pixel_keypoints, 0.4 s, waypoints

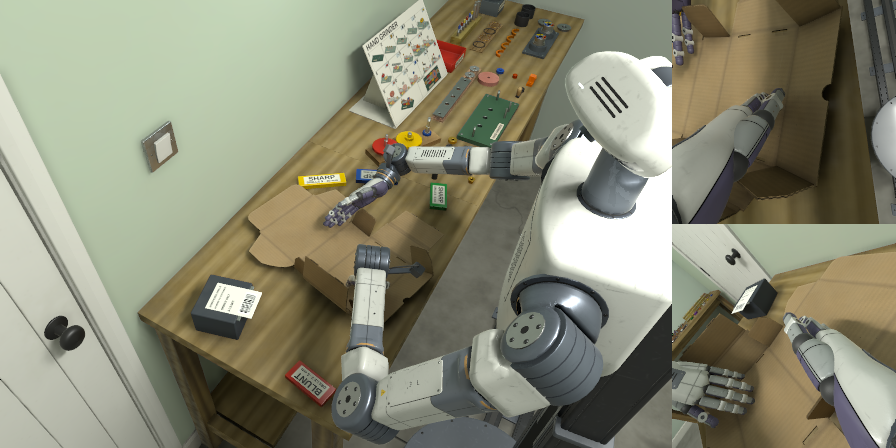R 76 1 1446, 3 91 -42, -98 10 15, 30, tips 55 104 74, 27 144 96, 4 153 102, -17 145 98, -40 123 85. L 84 213 1315, -4 91 42, 0 42 -91, 28, tips 55 -104 74, 27 -143 97, 5 -150 105, -18 -145 97, -40 -121 88. Base. Camera 1136, 2 -68 -73

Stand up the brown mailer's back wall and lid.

R522439503533497503518499502t500500500i500500501m500500500r499500500l500501499 L535573514534646509533636499t500500500i500500500m500521517r500500500l500498497 B500500500
